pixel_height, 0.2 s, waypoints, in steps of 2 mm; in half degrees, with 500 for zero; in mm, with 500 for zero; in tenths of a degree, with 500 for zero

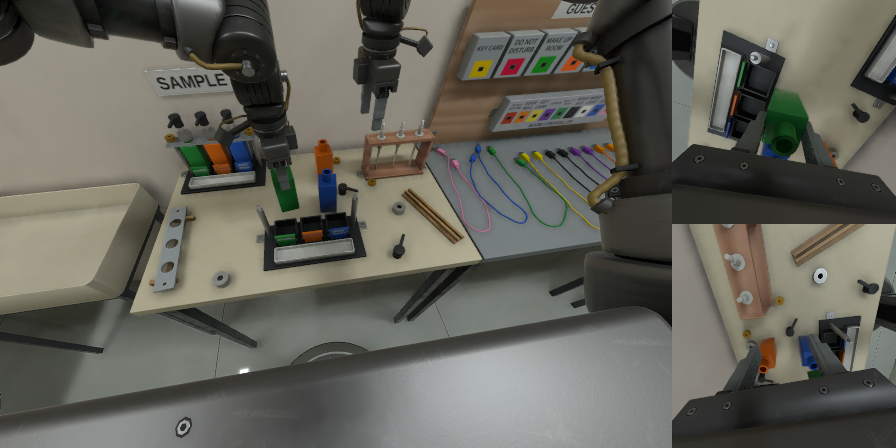R 81 278 512, 0 100 0, 26 0 -96, 66. L -125 362 396, 0 100 0, -31 0 95, 47. Base. Camera 1315, 0 81 58, 100 0 0

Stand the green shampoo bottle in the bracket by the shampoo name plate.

R370115518500500500500 L277189478500513500497 B500500499
